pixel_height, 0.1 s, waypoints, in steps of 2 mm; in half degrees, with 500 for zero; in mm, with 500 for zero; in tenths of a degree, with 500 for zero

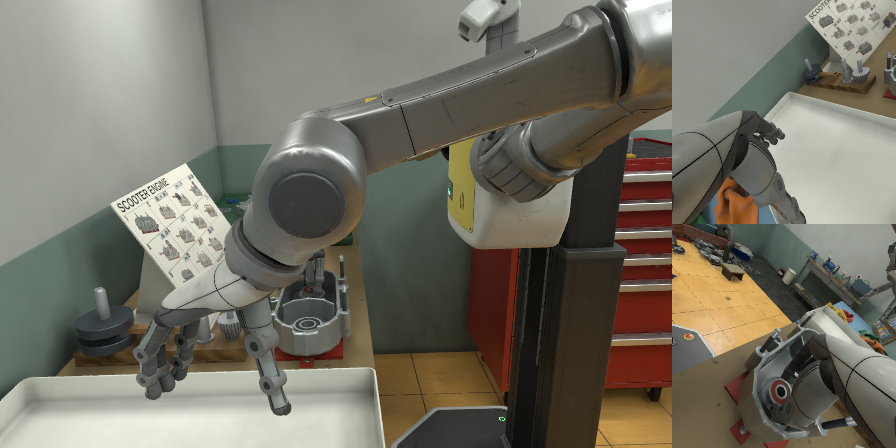R -65 414 893, -1 100 0, 33 1 -94, 22, tips 14 23 134, 16 75 135, 7 48 68, -11 47 60. L -115 274 382, 0 100 0, 94 0 -34, 104, tips 9 10 133, 25 -112 135, 6 -113 135, -11 -113 131. Base. Camera 1243, -1 30 96, 100 4 0

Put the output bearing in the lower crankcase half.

R311286415499499500502t500499500i500501500m500500500r500500500 L225383484 B500500501
